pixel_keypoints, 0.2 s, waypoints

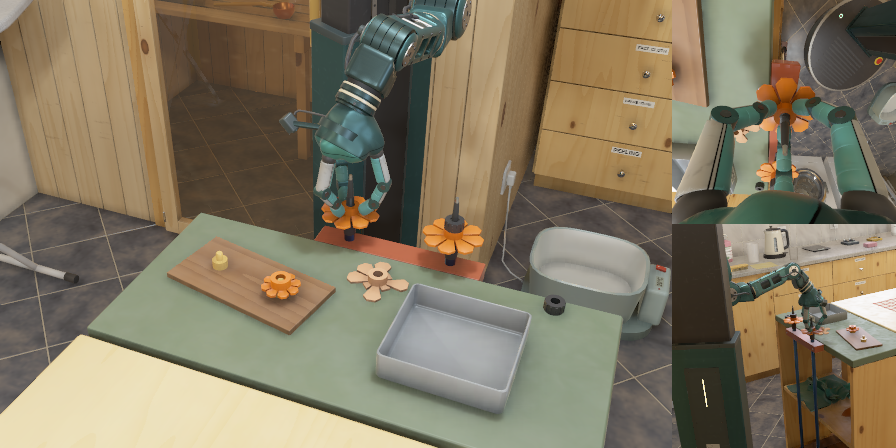R 19 -32 1157, 0 82 57, 73 -38 56, 25, tips 0 -19 152, 18 10 152, -20 12 152. Base. Camera 1576, 1 -82 -57

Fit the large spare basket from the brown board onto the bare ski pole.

R514347492500464491524446494t500499500i502501500m500501500 B500500500
